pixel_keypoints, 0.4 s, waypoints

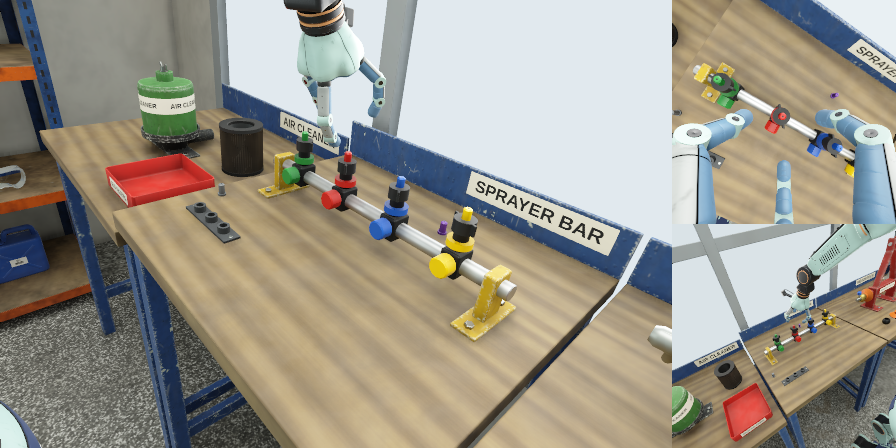R 11 -168 663, 19 62 76, 67 48 -56, 80, tips 0 -48 147, 41 24 146, -42 24 146. Base. Camera 395, 8 -86 -50

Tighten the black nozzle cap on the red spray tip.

R474228445477311465523347462t500500500i500500500m501500500 B500500500
